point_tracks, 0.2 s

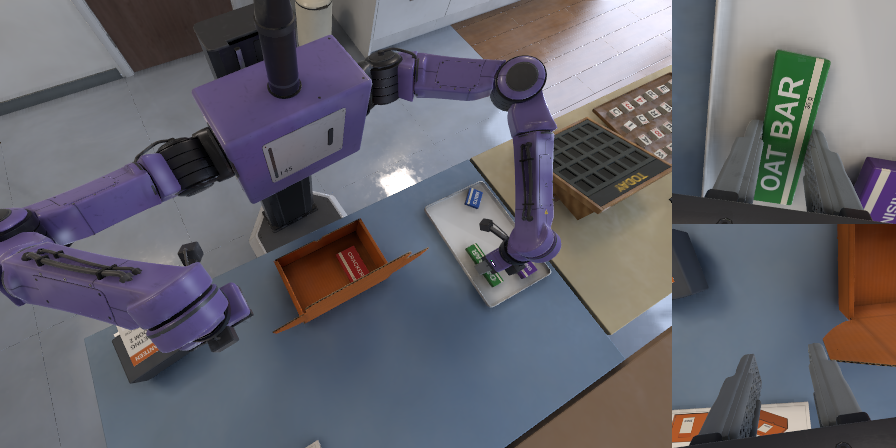R -179 166 516, -7 39 92, 85 -47 26, 40. L 418 114 851, -4 37 93, 88 -43 21, 35. Base. Camera 835, 4 -38 -93
0: (206.2, 313.5, 0.406)
1: (211.8, 331.6, 0.508)
2: (245.2, 312.0, 0.524)
10: (510.1, 251.8, 0.740)
11: (493.2, 259.7, 0.857)
12: (477.8, 268.7, 0.845)
base: (0.000, 0.000, 0.000)

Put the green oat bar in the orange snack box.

0: (206.1, 313.5, 0.406)
1: (211.7, 331.7, 0.508)
2: (245.2, 312.0, 0.524)
10: (513.3, 250.4, 0.728)
11: (494.4, 259.3, 0.844)
12: (481.3, 266.9, 0.834)
